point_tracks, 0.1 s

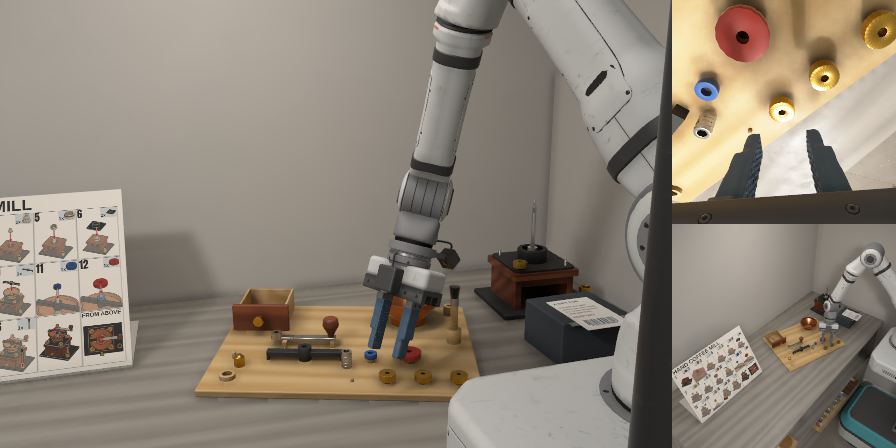R 75 176 952, -25 97 -1, 69 17 -70, 37. Base. Camera 488, -3 -97 -26
0: (407.0, 264.0, 0.953)
1: (372.4, 338.4, 0.972)
2: (401.6, 350.2, 0.932)
base: (0.000, 0.000, 0.000)

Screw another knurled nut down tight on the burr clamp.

0: (406.9, 272.6, 0.956)
1: (372.5, 346.6, 0.976)
2: (401.6, 358.7, 0.936)
